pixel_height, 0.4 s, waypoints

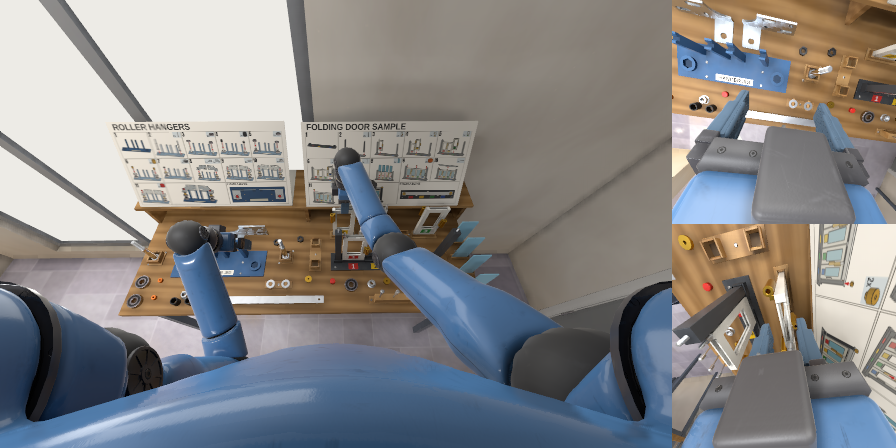R 32 728 534, 0 100 -1, -1 1 100, 36. L -320 663 338, 0 92 39, 100 0 0, 94. Base. Head 0 58. Camera 956, 0 85 53, 100 0 0

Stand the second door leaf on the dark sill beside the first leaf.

R343210193501500500500 L231244294 B500500500
